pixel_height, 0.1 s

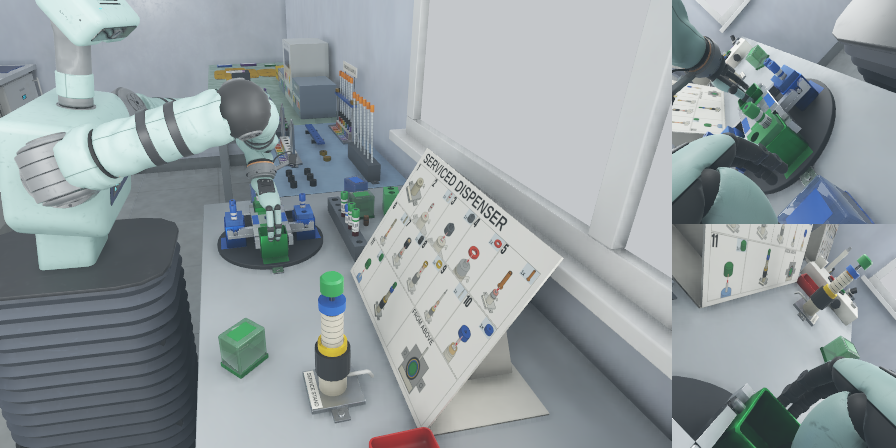R -139 474 906, 0 100 -1, 24 -1 -97, 41, tips 12 13 104, 18 66 105, 3 66 105. L -209 458 1189, 0 100 0, -26 0 97, 74, tips 12 4 105, 18 -82 106, 3 -82 105. Base. Camera 544, 0 45 89, 100 1 0

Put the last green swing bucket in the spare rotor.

R272232065500500500485t502519496i500487498m500491498 L258176087500500500501t500500500i500500500m500500500 B500500500
